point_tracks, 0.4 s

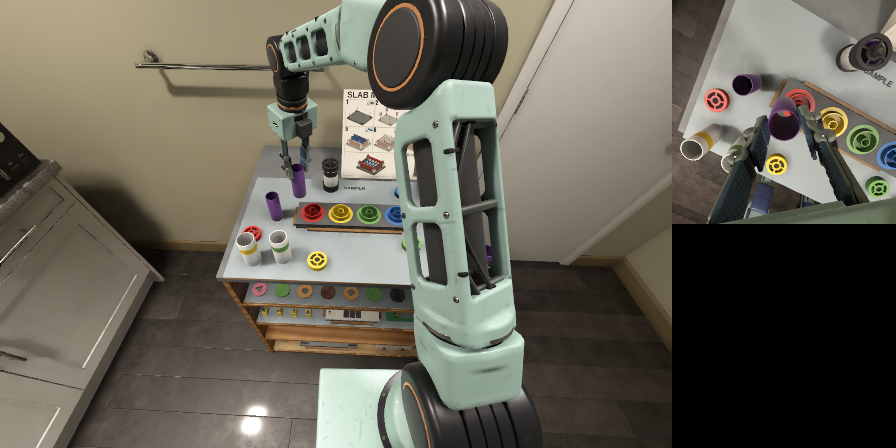R -106 -153 733, -7 57 82, 76 -50 42, 38. Base. Camera 686, 0 -64 -77
0: (293.2, 128.2, 0.635)
1: (286.6, 170.9, 0.721)
2: (304.4, 161.9, 0.745)
base: (0.000, 0.000, 0.000)

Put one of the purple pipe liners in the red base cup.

0: (307.8, 146.5, 0.674)
1: (300.6, 185.0, 0.760)
2: (316.4, 176.2, 0.784)
